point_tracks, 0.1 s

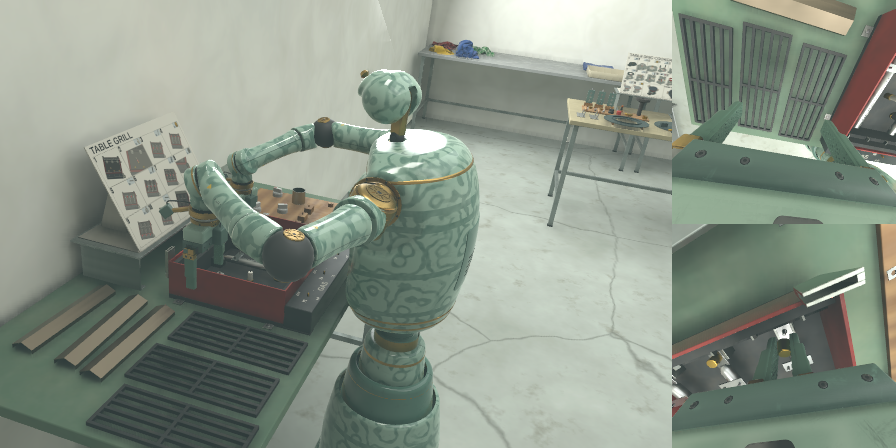R -296 9 1916, -10 90 42, 46 -33 82, 17. L -286 102 1359, -9 91 42, 31 -37 88, 110. Base. Camera 925, 10 -90 -42
0: (240.5, 189.9, 1.865)
1: (235.5, 227.8, 1.901)
2: (242.5, 223.9, 1.931)
10: (204.7, 219.8, 1.309)
11: (218.5, 257.1, 1.416)
12: (189.2, 283.1, 1.302)
base: (0.000, 0.000, 0.000)

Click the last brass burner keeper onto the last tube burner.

0: (241.7, 190.7, 1.864)
1: (237.0, 227.4, 1.908)
2: (240.9, 225.2, 1.925)
